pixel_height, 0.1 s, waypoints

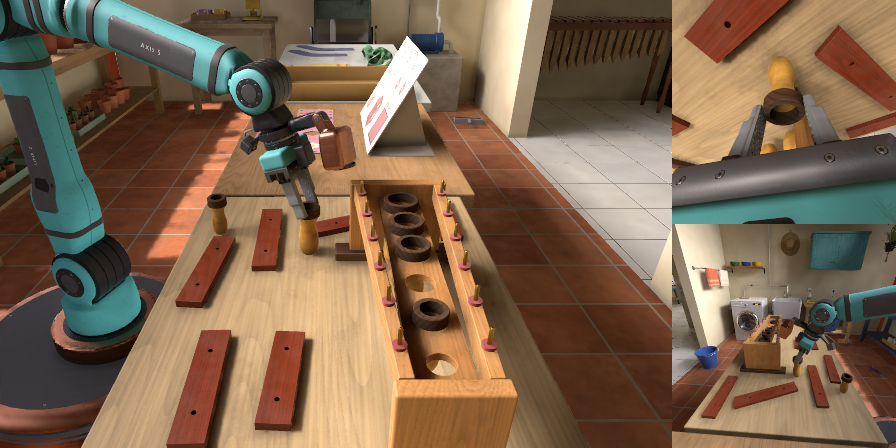R -55 407 809, 32 94 -12, 34 0 94, 44. Camera 506, 0 48 88, 100 0 0

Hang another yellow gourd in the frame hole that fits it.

R305205099500500501490
